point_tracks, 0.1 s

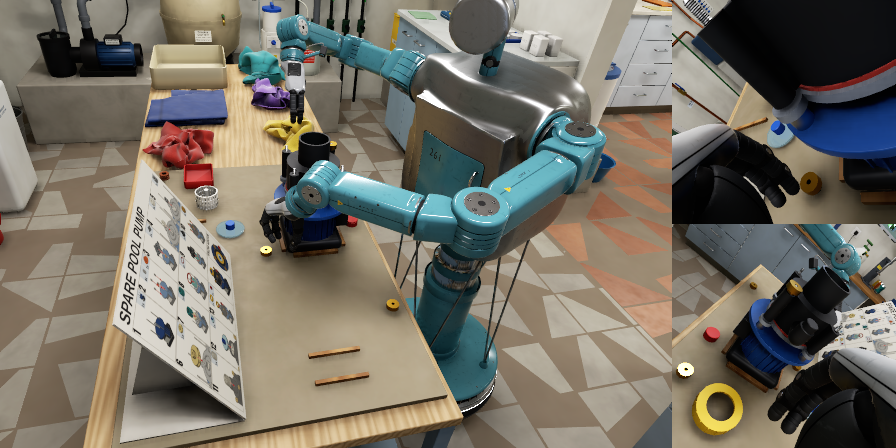R -108 -297 1272, -8 80 59, 6 60 -80, 31, tips 15 23 125, 24 70 126, 6 70 125. L -114 36 1020, -6 81 59, 79 40 -47, 35, tips 16 -22 124, 24 -72 126, 7 -72 125. Base. Camera 735, 7 -80 -59
0: (296.7, 70.5, 1.201)
1: (295.6, 110.5, 1.292)
2: (295.3, 118.2, 1.251)
3: (0.015, 0.023, 0.125)
4: (0.024, 0.070, 0.126)
5: (0.006, 0.070, 0.125)
10: (282.8, 193.3, 0.949)
11: (292.3, 244.8, 1.007)
12: (273.7, 234.2, 1.033)
13: (0.016, -0.022, 0.124)
14: (0.024, -0.072, 0.126)
15: (0.007, -0.072, 0.125)
base: (0.000, 0.000, 0.000)

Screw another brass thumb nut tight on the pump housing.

0: (296.7, 70.5, 1.201)
1: (295.6, 110.5, 1.292)
2: (295.4, 118.2, 1.251)
3: (0.015, 0.024, 0.125)
4: (0.023, 0.069, 0.125)
10: (267.8, 189.6, 0.976)
11: (276.2, 240.6, 1.032)
12: (260.6, 229.1, 1.062)
